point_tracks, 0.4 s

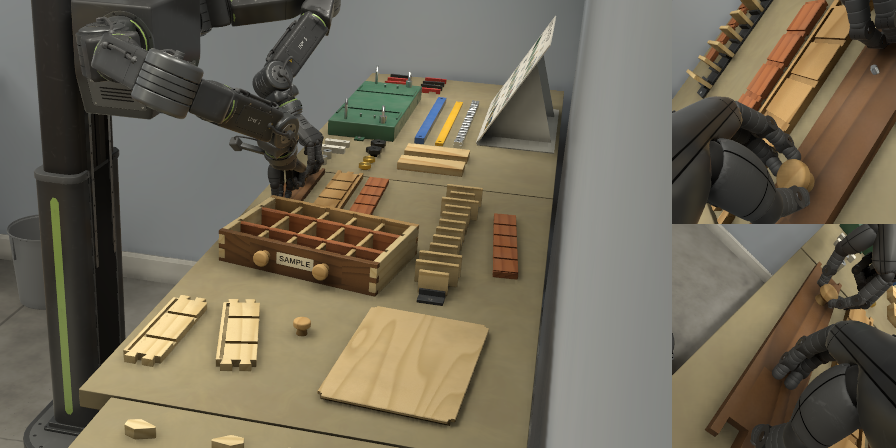R -112 -47 1955, -5 95 32, 23 -30 93, 38, tips 13 14 104, 20 65 105, 5 65 105, -8 34 56, -18 33 50. L -72 -116 2104, -5 92 39, -82 -26 51, 17, tips 12 -24 104, 21 -55 105, 4 -54 104, -8 -34 51, -17 -33 46. Base. Camera 720, 4 -93 -38
0: (280.9, 141.1, 1.917)
1: (274.7, 203.6, 1.928)
2: (283.0, 195.5, 1.982)
3: (0.013, 0.014, 0.104)
4: (0.020, 0.065, 0.105)
5: (0.005, 0.065, 0.105)
6: (-0.008, 0.034, 0.056)
7: (-0.018, 0.033, 0.050)
10: (303.7, 115.1, 2.057)
11: (294.6, 166.8, 2.114)
12: (308.6, 170.9, 2.095)
13: (0.012, -0.024, 0.104)
14: (0.021, -0.055, 0.105)
15: (0.004, -0.054, 0.104)
16: (-0.008, -0.034, 0.051)
17: (-0.017, -0.033, 0.046)
base: (0.000, 0.000, 0.000)

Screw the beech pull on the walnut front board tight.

0: (281.2, 144.4, 1.920)
1: (274.5, 207.0, 1.928)
2: (283.0, 199.1, 1.984)
4: (0.020, 0.066, 0.106)
5: (0.005, 0.067, 0.106)
6: (-0.009, 0.034, 0.055)
10: (303.2, 114.9, 2.060)
11: (301.0, 166.9, 2.117)
12: (301.9, 170.6, 2.096)
13: (0.015, -0.042, 0.098)
14: (0.019, -0.046, 0.102)
15: (0.005, -0.046, 0.102)
16: (-0.008, -0.035, 0.048)
17: (-0.018, -0.033, 0.044)
